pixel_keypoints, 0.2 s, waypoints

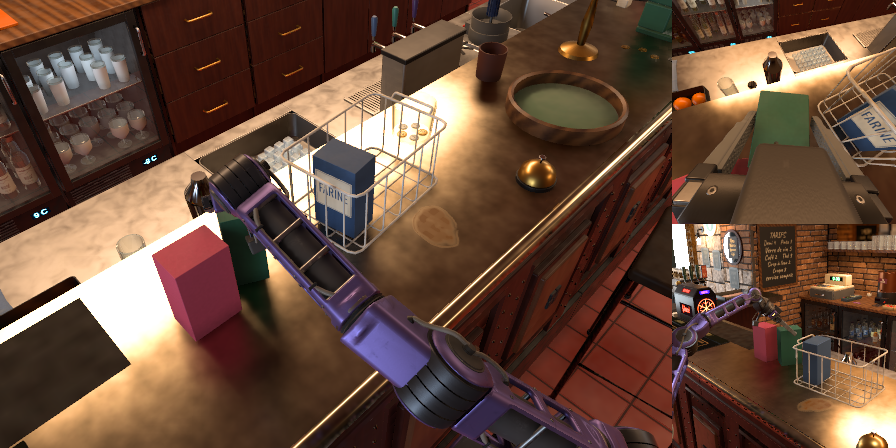R -177 -40 958, -21 5 98, 95 -23 21, 80. Camera 797, -1 -71 -70

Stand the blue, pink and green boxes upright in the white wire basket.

R402458510
